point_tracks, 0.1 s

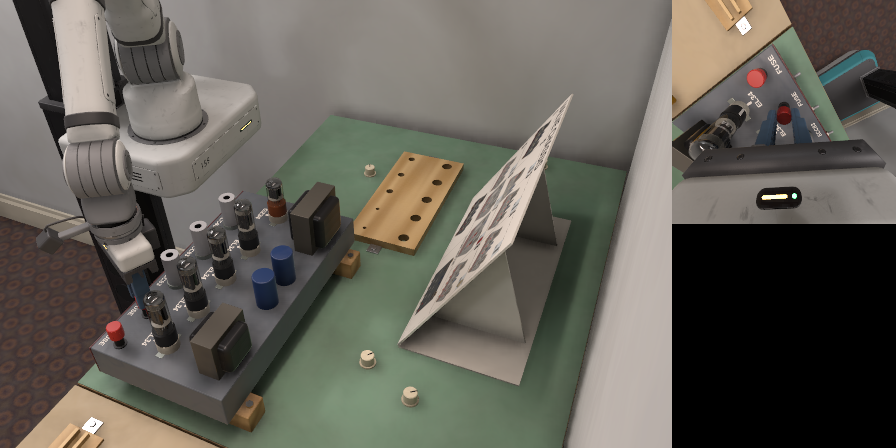R -290 104 954, 5 78 62, -59 -48 65, 21. Base. Camera 795, -6 -78 -62
0: (118.3, 230.3, 0.879)
1: (144.5, 300.6, 0.941)
2: (133.8, 285.5, 0.967)
base: (0.000, 0.000, 0.000)

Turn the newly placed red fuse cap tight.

0: (120.8, 231.2, 0.880)
1: (140.6, 302.1, 0.941)
2: (143.0, 285.8, 0.969)
